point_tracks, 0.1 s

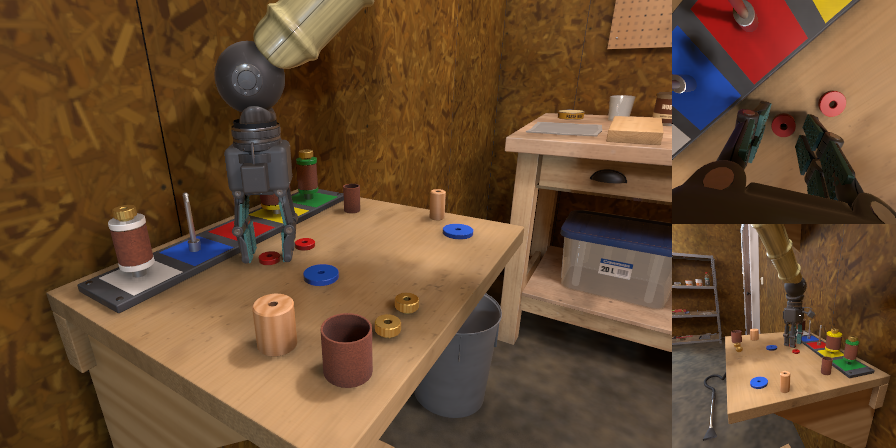R -99 30 632, 4 93 38, 100 -3 -2, 45. Base. Camera 1165, -4 -93 -37
0: (258.7, 162.9, 0.587)
1: (245.2, 244.0, 0.633)
2: (289.6, 242.6, 0.632)
base: (0.000, 0.000, 0.000)

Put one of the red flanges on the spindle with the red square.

0: (260.0, 168.2, 0.590)
1: (246.4, 248.5, 0.636)
2: (290.6, 247.1, 0.635)
